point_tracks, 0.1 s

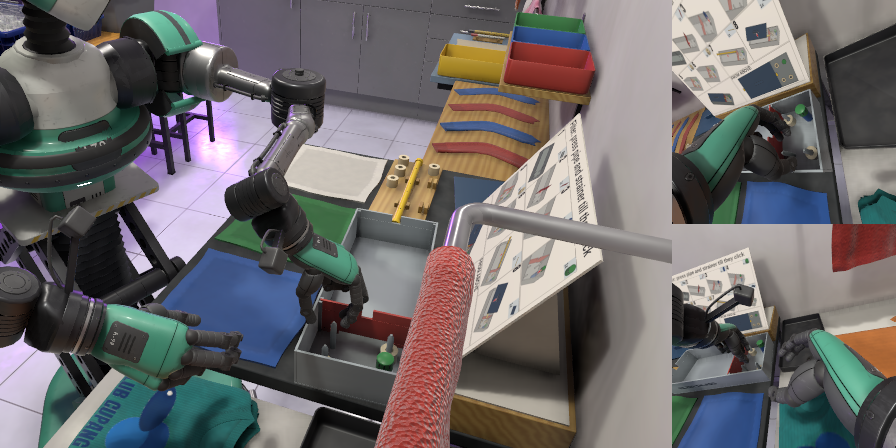R -153 133 647, 40 15 90, 83 35 -43, 50, tips 15 14 125, 24 79 126, 6 79 125, -10 40 66, -21 39 60. L -11 134 772, -9 83 55, -99 -1 -14, 34, tips 15 -22 124, 24 -71 126, 6 -71 126, -10 -41 66, -22 -38 59. Base. Camera 664, 4 -82 -57
0: (137.7, 335.5, 0.539)
1: (189.6, 319.1, 0.662)
2: (231.7, 344.1, 0.632)
3: (0.015, 0.014, 0.125)
4: (0.024, 0.079, 0.126)
5: (0.006, 0.079, 0.125)
6: (-0.010, 0.040, 0.066)
7: (-0.021, 0.039, 0.060)
10: (334.8, 249.0, 0.705)
11: (309.1, 315.0, 0.768)
12: (345.6, 314.4, 0.776)
13: (0.015, -0.022, 0.124)
14: (0.024, -0.071, 0.126)
15: (0.006, -0.071, 0.126)
16: (-0.010, -0.041, 0.066)
17: (-0.022, -0.038, 0.059)
base: (0.000, 0.000, 0.000)

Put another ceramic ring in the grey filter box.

0: (138.0, 335.1, 0.539)
1: (189.8, 318.9, 0.663)
2: (231.9, 343.8, 0.633)
3: (0.015, 0.013, 0.124)
4: (0.023, 0.079, 0.126)
5: (0.007, 0.079, 0.125)
10: (342.7, 224.8, 0.729)
11: (317.0, 290.5, 0.792)
12: (352.7, 290.4, 0.800)
17: (-0.021, -0.038, 0.059)
